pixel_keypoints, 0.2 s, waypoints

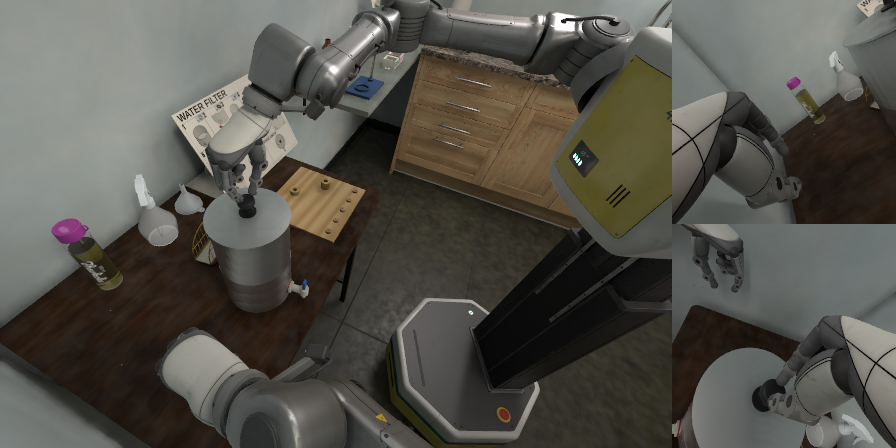R -167 -58 562, -8 66 74, -72 47 -50, 4, tips 16 36 134, 17 65 136, 7 47 80, -11 44 72. L -199 207 450, -40 47 79, 77 64 1, 16, tips 15 -28 134, 16 -74 135, 7 -46 80, -11 -44 71. Base. Camera 710, 9 -67 -73

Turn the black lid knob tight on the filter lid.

R397365498412444503403458490t500500500i500501500m500500501r500500500 L370693500375722500354695500t500501500i500500500m500500500r500501499 B500500500
